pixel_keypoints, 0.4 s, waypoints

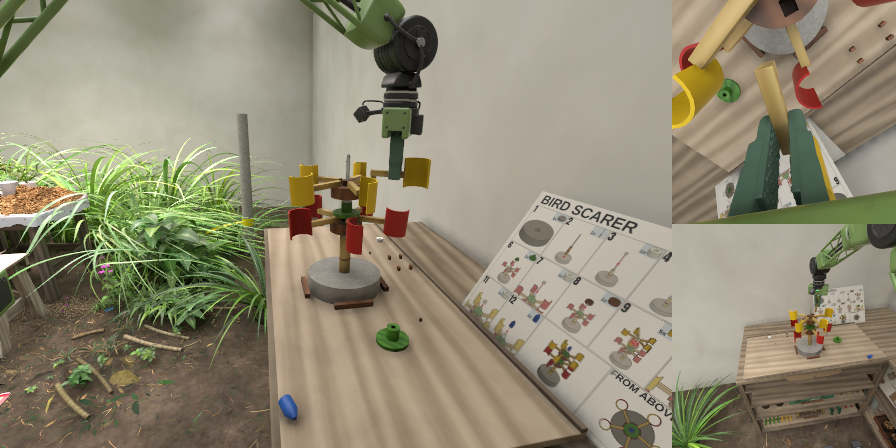R 118 -86 685, -2 95 32, 28 -30 91, 11. Base. Camera 413, 3 -95 -32

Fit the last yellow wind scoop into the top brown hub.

R546341558542431562542428548 B500500500
